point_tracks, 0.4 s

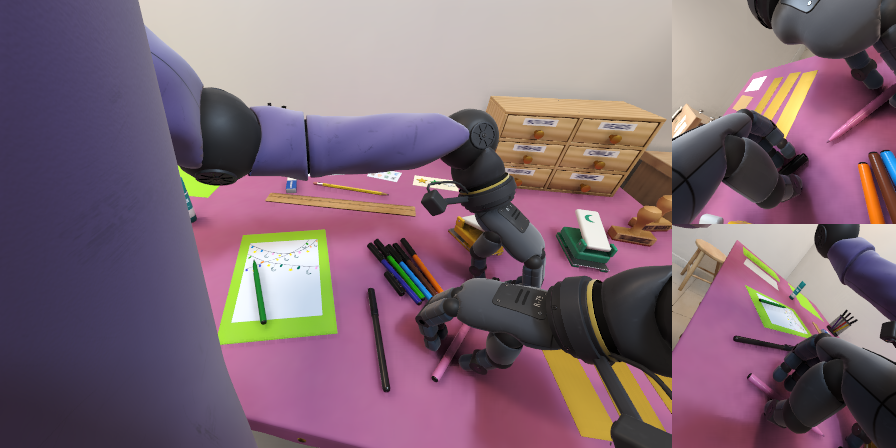R 131 138 313, -13 72 68, -73 -53 43, 22, tips 17 21 105, 26 58 106, 7 58 106. L 223 82 392, 0 78 62, -76 -41 51, 20, tips 17 -23 105, 26 -58 106, 7 -58 106. Camera 1068, 0 -80 -60
0: (511.4, 285.1, 0.232)
1: (469.2, 359.8, 0.304)
2: (435.2, 332.7, 0.322)
3: (0.017, 0.021, 0.105)
4: (0.026, 0.058, 0.106)
5: (0.007, 0.058, 0.106)
10: (530.2, 212.3, 0.318)
11: (478.6, 274.0, 0.402)
12: (508.1, 288.5, 0.382)
13: (0.017, -0.023, 0.105)
14: (0.026, -0.058, 0.106)
15: (0.007, -0.058, 0.106)

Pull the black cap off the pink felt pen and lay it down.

0: (531.3, 259.6, 0.211)
1: (486.1, 350.2, 0.281)
2: (439.5, 314.8, 0.304)
3: (0.016, 0.013, 0.105)
4: (0.026, 0.065, 0.106)
5: (0.007, 0.065, 0.106)
10: (544.7, 186.0, 0.296)
11: (484.4, 256.0, 0.382)
12: (521.5, 272.9, 0.358)
13: (0.017, -0.017, 0.105)
14: (0.026, -0.064, 0.106)
15: (0.007, -0.064, 0.106)
